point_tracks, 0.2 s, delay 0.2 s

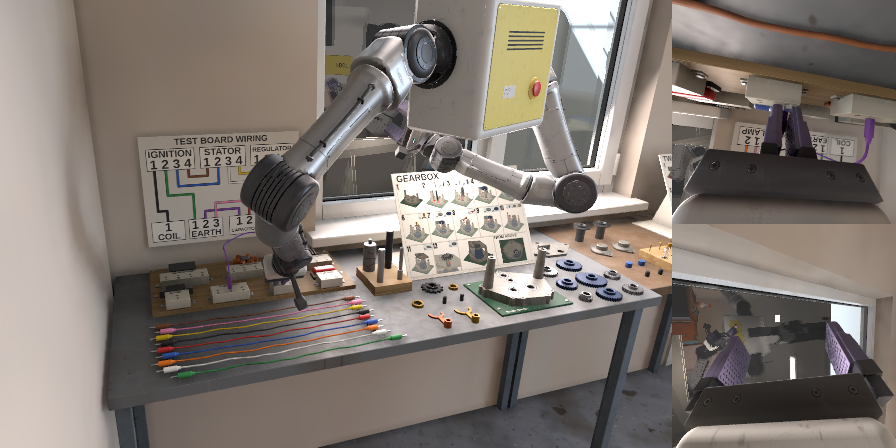R 159 -289 1435, -73 -63 26, 12 -49 -86, 94. L -142 132 1330, -26 40 88, -94 9 -32, 9. Base. Camera 1411, 3 -94 -35
0: (429.0, 142.0, 1.404)
1: (389.9, 129.3, 1.485)
2: (398.9, 101.1, 1.386)
10: (286.5, 259.3, 1.225)
11: (272.2, 276.6, 1.325)
12: (283.5, 275.1, 1.335)
base: (0.000, 0.000, 0.000)

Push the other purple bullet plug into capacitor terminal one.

0: (428.9, 141.9, 1.405)
1: (389.8, 129.2, 1.485)
2: (398.8, 101.0, 1.386)
10: (286.5, 259.9, 1.226)
11: (269.0, 277.4, 1.324)
12: (286.1, 275.1, 1.338)
